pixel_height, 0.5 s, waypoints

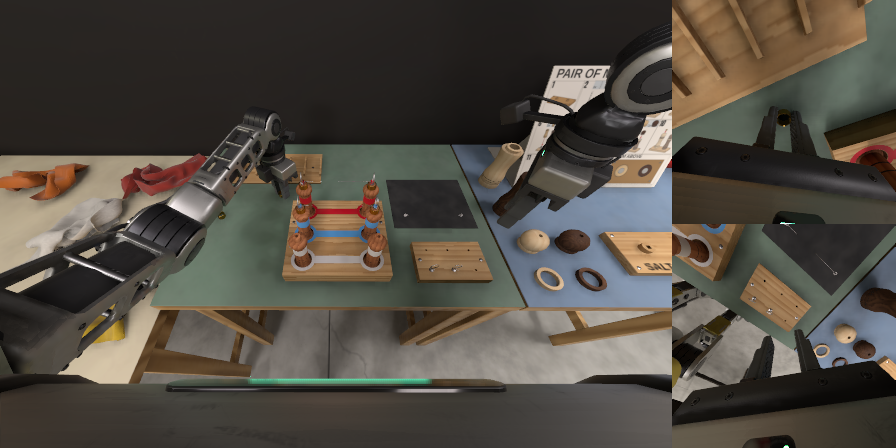R 290 293 229, 0 100 0, 64 0 77, 30. L -155 476 447, 0 100 0, 80 0 -61, 19. Base. Head 0 55. Camera 489, 0 82 57, 100 0 0

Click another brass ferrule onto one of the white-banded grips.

L282187031500501500481 B500500500
